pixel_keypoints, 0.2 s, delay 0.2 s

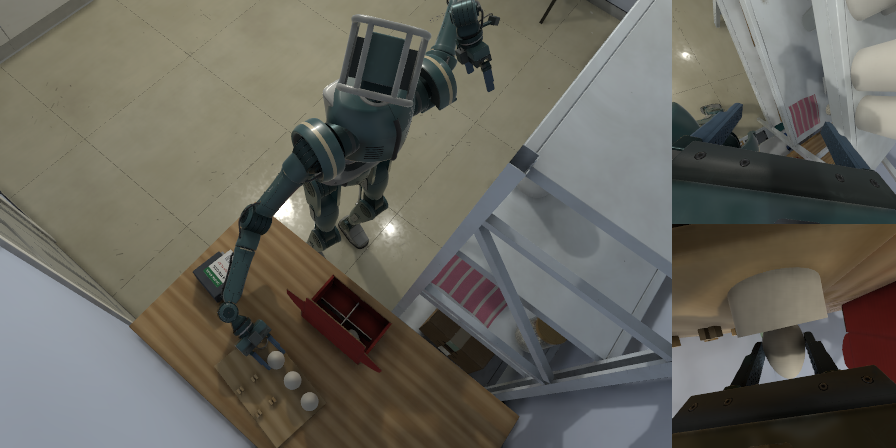R -193 423 1565, 68 72 13, 66 -68 32, 54. L 415 -423 1438, 39 61 69, 28 64 -72, 110. Base. Camera 1671, 7 -38 -92

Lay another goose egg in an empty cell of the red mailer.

R409664465431715467444690469 B500500500
